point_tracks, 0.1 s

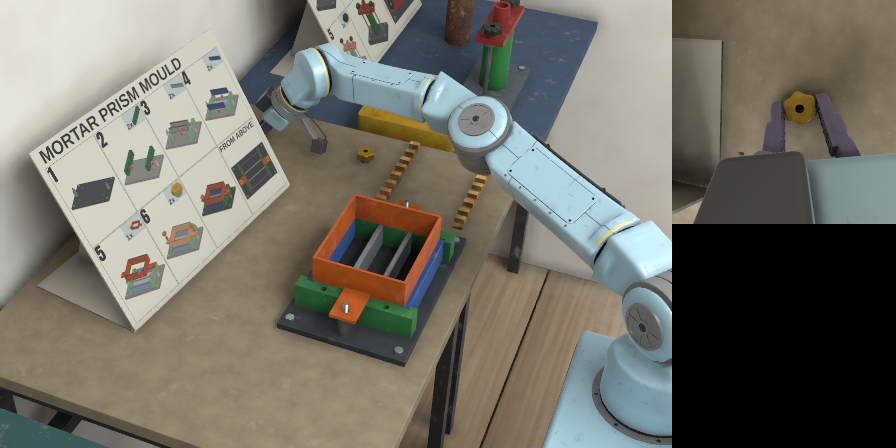R -143 -161 1912, -61 51 61, 25 -60 76, 32. Camera 1893, 2 -78 -63
0: (294.8, 95.5, 1.839)
1: (251.9, 142.0, 1.892)
2: (260.6, 126.6, 1.931)

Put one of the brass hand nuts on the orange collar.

0: (295.5, 85.3, 1.825)
1: (253.3, 130.7, 1.883)
2: (260.2, 118.6, 1.914)
